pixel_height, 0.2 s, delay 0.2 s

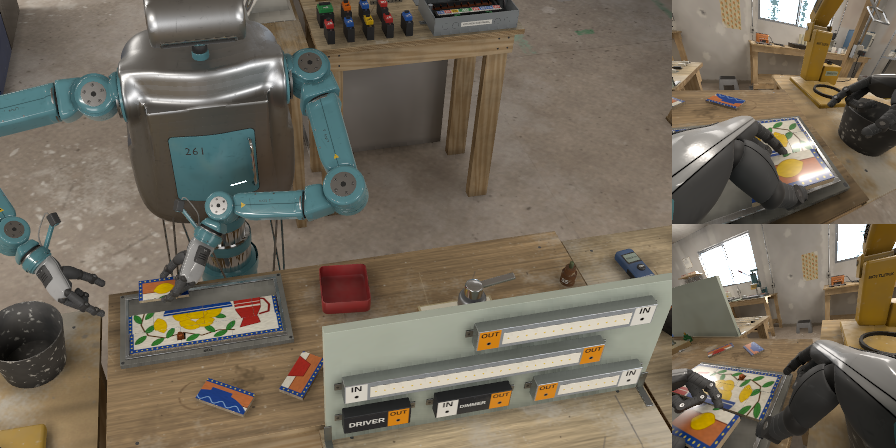R -518 1278 1200, 76 64 15, 19 0 -98, 49, tips 14 3 124, 15 91 126, 6 43 74. L -393 1323 1272, -72 69 -4, -18 -14 97, 32, tips 15 -14 124, 15 -77 125, 6 -44 63. Base. Camera 1381, 0 67 75, 100 1 0

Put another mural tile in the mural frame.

R098296103500500500499t500500500i500500500m500500500 L153288047501499501485t502479496i502523495m500500500 B500500500
